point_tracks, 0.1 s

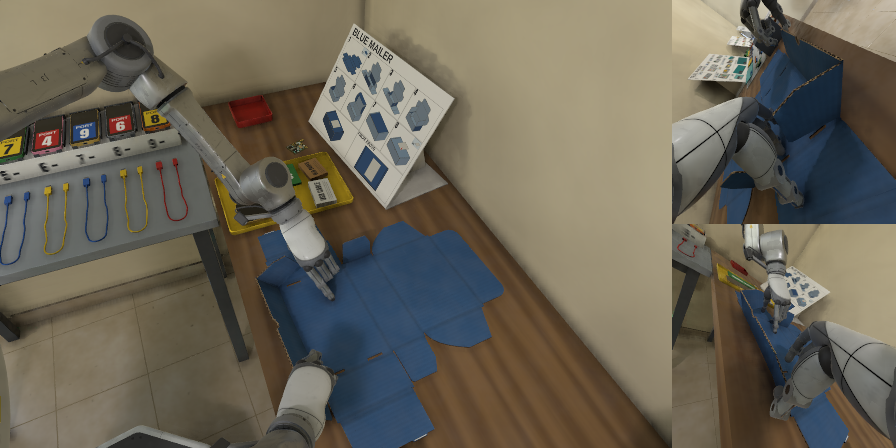R -41 281 759, 11 40 91, 27 -90 35, 26, tips 15 21 122, 17 80 124, 7 47 80, -10 44 71. L -35 104 964, 30 55 78, -47 -63 62, 81, tips 9 11 133, 23 -114 134, 6 -58 134, -12 -60 131. Base. Camera 795, -1 -68 -74
0: (296.9, 385.6, 0.650)
1: (306.3, 404.7, 0.751)
2: (314.3, 376.3, 0.768)
3: (0.015, 0.021, 0.122)
4: (0.017, 0.080, 0.124)
5: (0.007, 0.047, 0.080)
6: (-0.010, 0.044, 0.071)
10: (297.9, 242.7, 0.871)
11: (308.1, 255.8, 0.996)
12: (329.3, 288.5, 0.933)
13: (0.009, 0.011, 0.133)
14: (0.023, -0.114, 0.134)
15: (0.006, -0.058, 0.134)
16: (-0.012, -0.060, 0.131)
base: (0.000, 0.000, 0.000)

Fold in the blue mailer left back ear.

0: (301.5, 383.9, 0.650)
1: (310.1, 403.3, 0.752)
2: (318.1, 374.9, 0.768)
10: (299.5, 248.6, 0.878)
11: (308.1, 259.1, 1.004)
12: (329.0, 292.2, 0.946)
13: (0.008, 0.010, 0.133)
14: (0.026, -0.107, 0.136)
15: (0.006, -0.063, 0.138)
16: (-0.012, -0.059, 0.131)
base: (0.000, 0.000, 0.001)
